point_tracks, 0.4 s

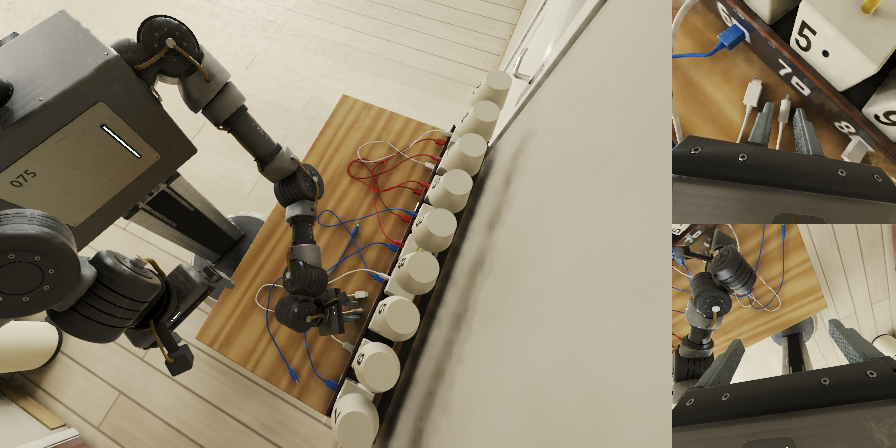R -229 146 509, 4 34 94, -67 71 -23, 110. L 50 240 826, 68 19 71, 11 93 -35, 27. Camera 1728, -4 -34 -94
0: (158.1, 302.0, 0.397)
1: (229.0, 280.0, 0.524)
2: (170.0, 339.1, 0.495)
10: (322.2, 310.9, 0.741)
11: (354.2, 318.8, 0.818)
12: (352.0, 301.2, 0.834)

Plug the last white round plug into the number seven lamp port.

0: (158.3, 302.2, 0.397)
1: (229.1, 280.2, 0.524)
2: (170.1, 339.2, 0.495)
10: (322.5, 311.0, 0.741)
11: (353.6, 313.9, 0.823)
12: (352.6, 306.4, 0.830)
